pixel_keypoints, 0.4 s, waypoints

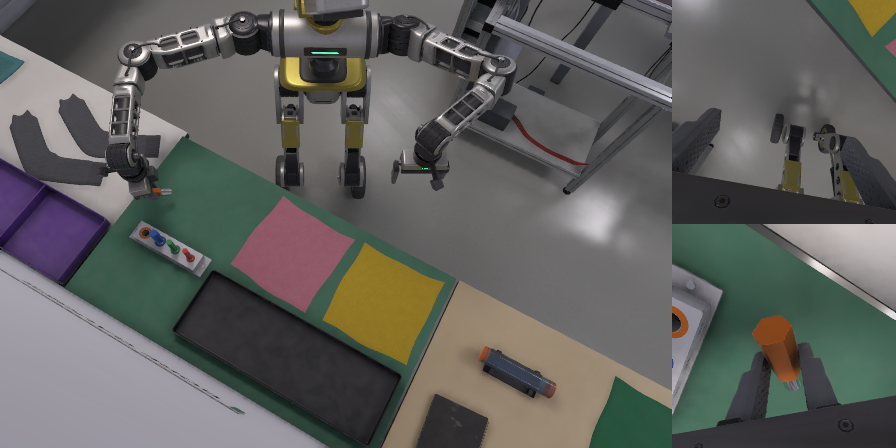R -528 -94 1422, 3 35 94, -24 -91 35, 27. L 217 -122 1334, -4 37 93, -100 0 -5, 110. Base. Camera 1382, 4 -37 -93

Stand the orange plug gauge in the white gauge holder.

R305425488312464486309455478 L588399500 B500500500
